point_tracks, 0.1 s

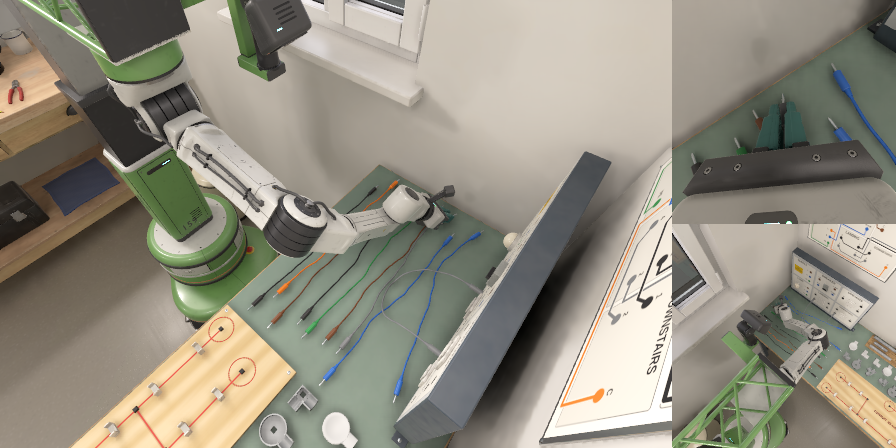R 331 -24 1008, 72 13 68, 38 75 -54, 10. Base. Camera 1691, -2 -58 -81
0: (424.0, 208.7, 0.926)
1: (442.9, 211.2, 1.016)
2: (448.5, 218.6, 1.000)
base: (0.000, 0.000, 0.000)

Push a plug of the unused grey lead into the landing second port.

0: (424.2, 207.2, 0.919)
1: (444.1, 211.3, 1.006)
2: (447.9, 216.2, 0.995)
